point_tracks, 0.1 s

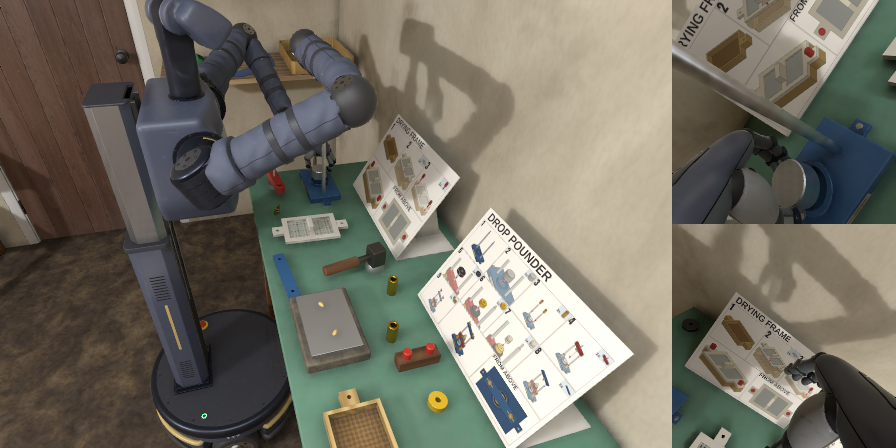R 18 -292 1148, -2 79 61, 96 -14 22, 96, tips 15 -12 123, 21 106 124, 4 106 125, -13 107 122, -28 104 102. L -59 -197 1497, -2 67 74, -100 -3 0, 45, tips 15 -15 124, 24 -77 125, 6 -73 125, -10 -43 56, -22 -42 51. Base. Camera 837, 2 -79 -61
0: (343.3, 71.8, 1.075)
1: (321.1, 118.0, 1.135)
2: (361.9, 114.4, 1.161)
3: (0.015, -0.012, 0.123)
4: (0.021, 0.106, 0.124)
5: (0.004, 0.106, 0.125)
6: (-0.013, 0.107, 0.122)
7: (-0.028, 0.104, 0.102)
10: (318.3, 140.4, 1.408)
11: (309.4, 167.5, 1.497)
12: (327.7, 168.1, 1.497)
13: (0.015, -0.015, 0.124)
14: (0.024, -0.077, 0.125)
15: (0.006, -0.073, 0.125)
16: (-0.010, -0.043, 0.056)
17: (-0.022, -0.042, 0.051)
base: (0.000, 0.000, 0.000)

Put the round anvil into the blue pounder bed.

0: (343.0, 71.7, 1.075)
1: (320.8, 117.9, 1.135)
2: (361.6, 114.2, 1.161)
10: (318.4, 141.0, 1.409)
11: (311.4, 168.1, 1.498)
12: (325.6, 168.6, 1.498)
13: (0.017, -0.039, 0.119)
14: (0.023, -0.063, 0.123)
15: (0.006, -0.063, 0.122)
16: (-0.010, -0.043, 0.055)
17: (-0.021, -0.042, 0.050)
